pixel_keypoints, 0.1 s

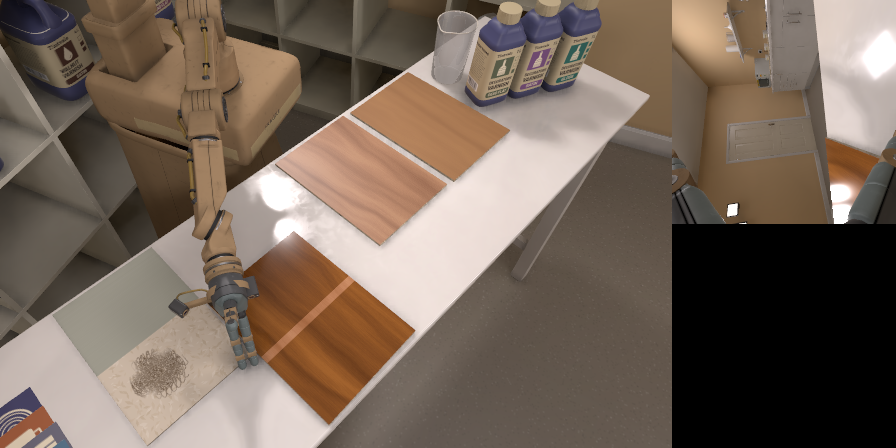R -133 191 719, 31 84 -45, -4 49 87, 106, tips 0 -93 100, 10 91 104, -10 91 104. Camera 1650, 0 -59 -81

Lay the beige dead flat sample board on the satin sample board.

R390587503403679503413713503t500500500i500504496m500504495
